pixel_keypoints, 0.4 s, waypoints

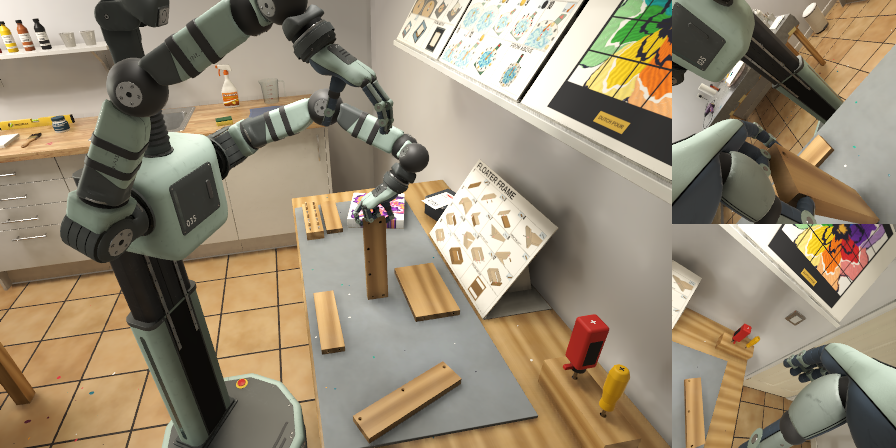R 31 -158 649, 6 85 52, 93 14 -34, 81, tips 13 -10 103, 18 89 104, 3 90 105, -11 90 102. L 99 -2 1087, 6 85 53, 99 -13 9, 36, tips 13 -7 96, 13 -72 96, 5 -38 52, -9 -36 47. Base. Camera 816, -7 -85 -53

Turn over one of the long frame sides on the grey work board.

R516223501 L524427638532480630518482631t501491499i501508499m500500500r500500500 B500500500
